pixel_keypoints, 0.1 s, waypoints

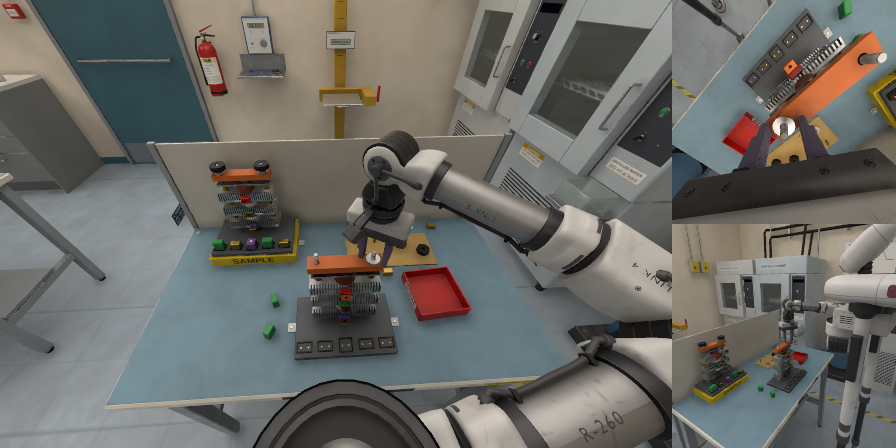R 78 66 513, -1 72 69, -89 -32 32, 39. Base. Camera 646, 0 -72 -69

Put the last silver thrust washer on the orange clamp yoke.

R544477492550550492523536493 B500500500
